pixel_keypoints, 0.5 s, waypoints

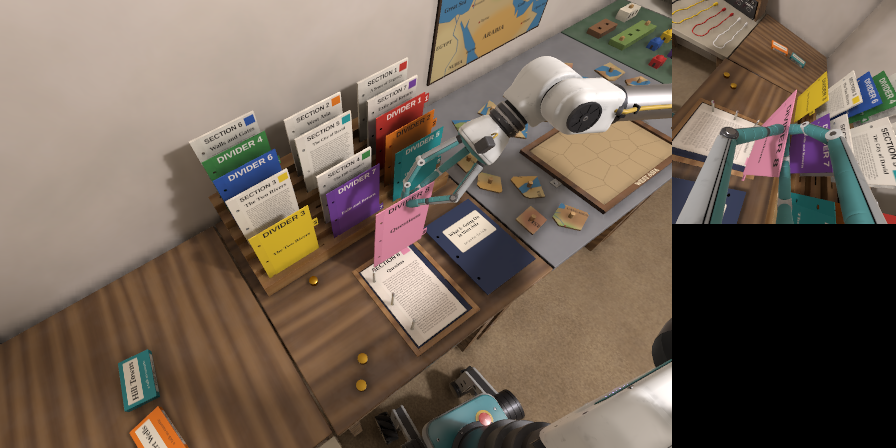R 142 -47 727, -67 59 44, -42 -80 43, 0, tips 0 -6 199, 4 4 199, -4 4 200. Base. Camera 1607, -9 -54 -84

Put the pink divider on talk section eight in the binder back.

R618422547573486544568474543t500502499i498498499m503498499 B500500500
